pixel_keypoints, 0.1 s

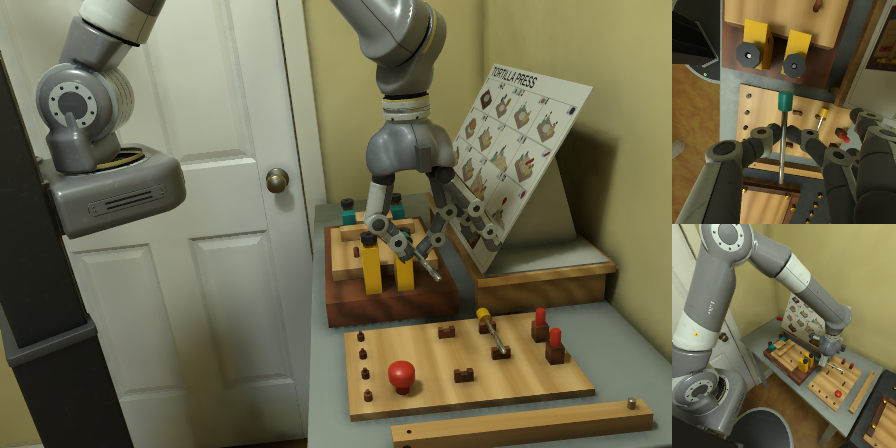R 109 29 724, 11 93 36, 98 -16 13, 2, tips 0 -14 176, 30 95 176, 0 11 178, -30 102 173. Base. Camera 461, -11 -93 -36

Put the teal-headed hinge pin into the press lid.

R540372546540495540550491543t500511495i500500500m500483492r500497502 B500500500
